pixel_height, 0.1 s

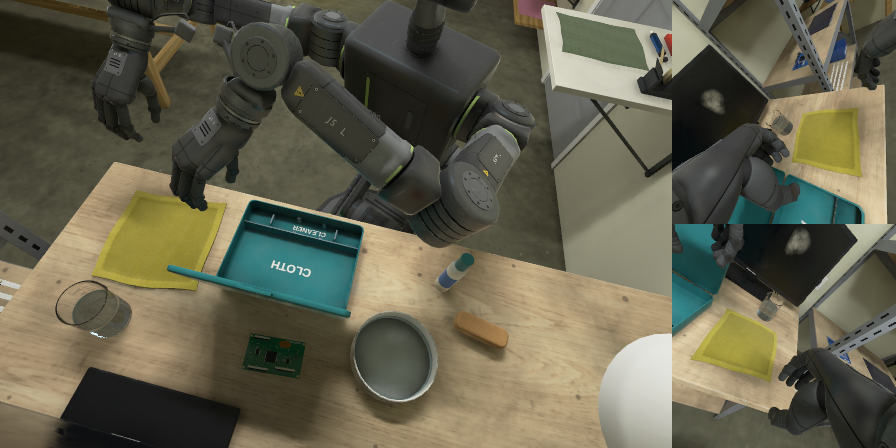R -330 499 492, -1 100 -3, -41 -3 -91, 39, tips 15 20 125, 21 74 126, 4 74 125, -12 75 122, -27 77 109. L -160 445 324, -2 100 -2, 84 3 53, 39, tips 15 -20 125, 21 -74 126, 4 -74 125, -12 -75 122, -27 -77 109. Base. Camera 636, 7 86 50, 100 -8 0

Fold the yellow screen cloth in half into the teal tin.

R145124129500497500501t500500500i500500500m500500500r500500500l500500500 L203177158500508501501t500500500i500500500m500500500r500500500l500500500
